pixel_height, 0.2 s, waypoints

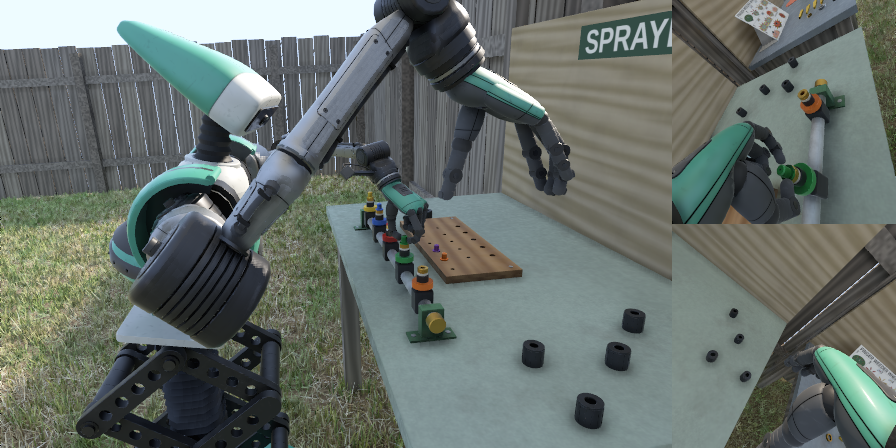R 179 129 516, 1 100 0, 99 -1 11, 96, tips 15 -12 123, 21 106 124, 4 106 125, -13 107 122, -28 104 102. L 140 366 971, 4 100 -4, -64 5 77, 11, tips 17 -28 106, 19 -63 108, 7 -44 64, -10 -42 57, -22 -41 52. Base. Camera 485, -1 31 95, 100 5 0

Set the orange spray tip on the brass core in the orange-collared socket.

R496185356t500500500i500500500 L405242119500500500506t500503500i499494500m500501506r500501505l501501505 B500500500
